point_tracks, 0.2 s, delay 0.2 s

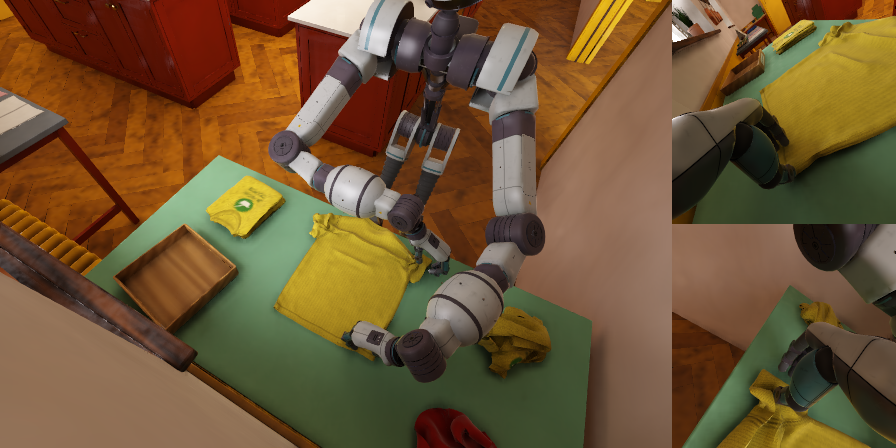R 304 132 1064, -2 58 81, 86 42 -28, 29, tips 21 33 153, 30 83 155, 6 83 154. L 87 349 911, -3 58 82, 88 41 -26, 36, tips 21 -30 154, 30 -86 155, 6 -87 154. Base. Camera 974, 2 -58 -82
0: (436.3, 243.4, 0.967)
1: (419.4, 259.2, 1.071)
2: (433.2, 265.9, 1.057)
3: (0.021, 0.033, 0.153)
4: (0.030, 0.083, 0.155)
5: (0.006, 0.083, 0.154)
10: (370.5, 332.6, 0.813)
11: (374.4, 350.1, 0.904)
12: (356.7, 340.2, 0.919)
13: (0.021, -0.030, 0.154)
14: (0.030, -0.086, 0.155)
15: (0.006, -0.087, 0.154)
base: (0.000, 0.000, 0.000)

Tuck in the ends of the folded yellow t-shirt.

0: (436.3, 243.6, 0.972)
1: (419.5, 259.4, 1.076)
2: (433.2, 266.1, 1.062)
3: (0.022, 0.034, 0.154)
4: (0.030, 0.082, 0.155)
5: (0.006, 0.083, 0.155)
10: (370.5, 332.6, 0.815)
11: (374.4, 350.0, 0.906)
12: (356.7, 340.1, 0.920)
13: (0.022, -0.030, 0.154)
15: (0.006, -0.086, 0.155)
